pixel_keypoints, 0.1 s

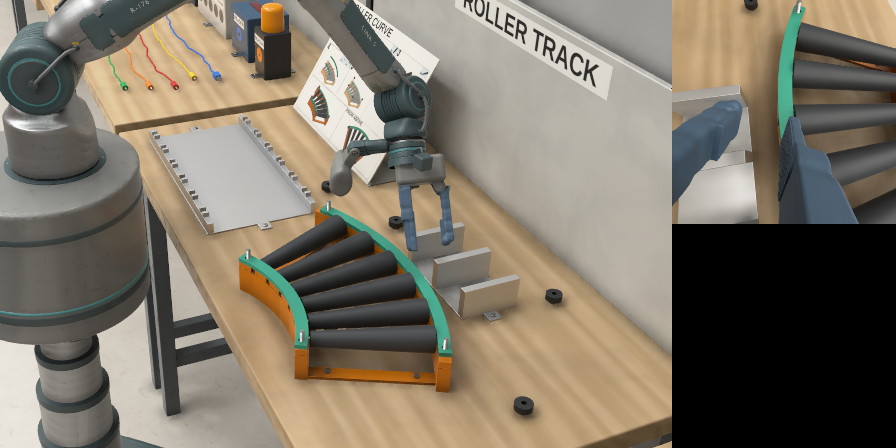R 138 34 1617, 9 99 -8, -99 10 3, 42. Base. Camera 1838, 3 -85 -52

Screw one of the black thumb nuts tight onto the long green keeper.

R571398523592499531557501539 B500500500
